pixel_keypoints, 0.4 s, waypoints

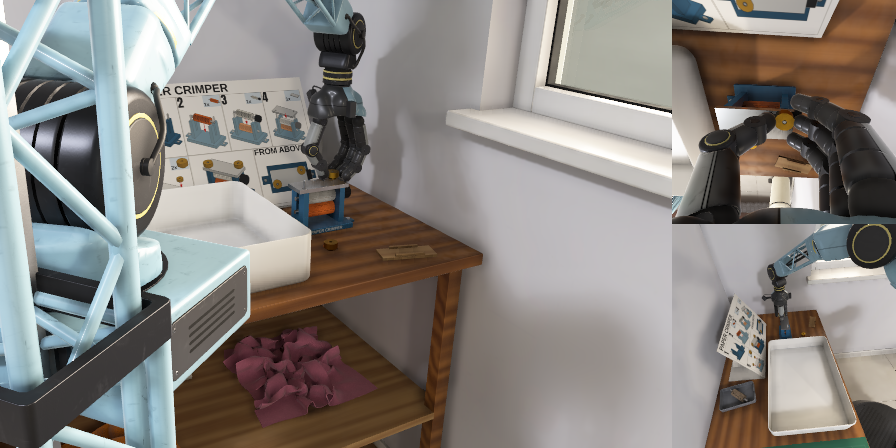R -7 -118 1416, -5 93 35, 85 -14 50, 23, tips 0 -23 176, 30 17 177, 0 23 178, -30 16 177. Camera 522, 4 -93 -36

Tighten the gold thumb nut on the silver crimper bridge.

R499331501489414511502416492t500509497i500501500m500494498r500500500
